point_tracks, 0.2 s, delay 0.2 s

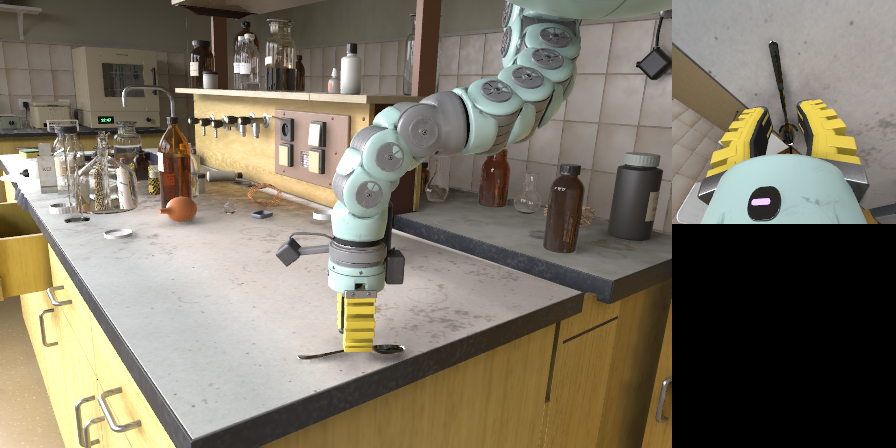R 23 137 658, -3 97 25, -11 -26 96, 30. Camera 332, 3 -97 -25
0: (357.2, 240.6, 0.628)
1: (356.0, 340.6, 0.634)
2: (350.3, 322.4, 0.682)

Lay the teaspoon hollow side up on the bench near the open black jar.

0: (360.2, 244.4, 0.630)
1: (358.9, 343.8, 0.637)
2: (353.2, 326.0, 0.684)
